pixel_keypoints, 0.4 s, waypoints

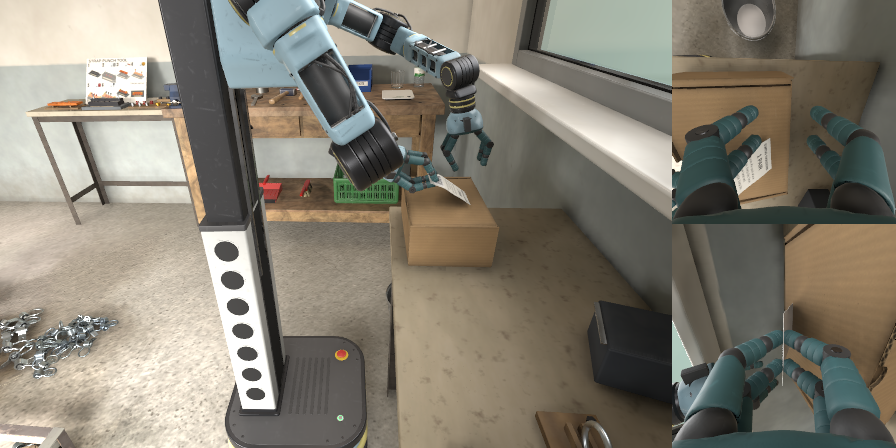R 229 -111 933, 94 34 9, -34 80 49, 0, tips 18 -6 130, 19 5 130, -19 4 131, -19 -7 131. L 339 -162 1000, 24 86 46, 97 -17 -19, 53, tips 19 35 131, 19 -35 131, -19 -34 131, -19 35 131. Base. Camera 1327, -4 -87 -49

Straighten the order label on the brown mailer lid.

R554399493593440514588449513t500509495i500489495m500485492r500516492 L635362439657427441623437444t500501500i500500500m500500500r500500500 B500500500
